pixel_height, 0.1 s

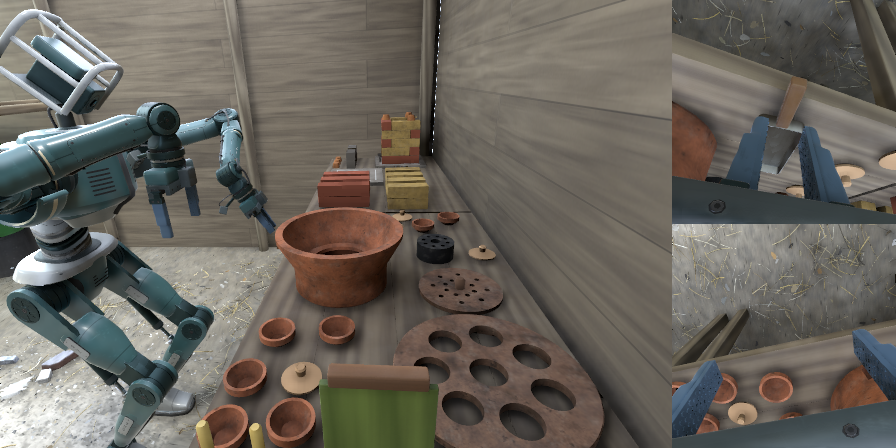R -342 268 705, 0 100 0, 10 0 100, 110. L -231 438 1061, 50 86 4, -5 -1 100, 27. Base. Camera 527, -2 38 92, 100 5 0

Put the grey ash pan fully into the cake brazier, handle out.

R181220259 L276226084499502500515 B500500500
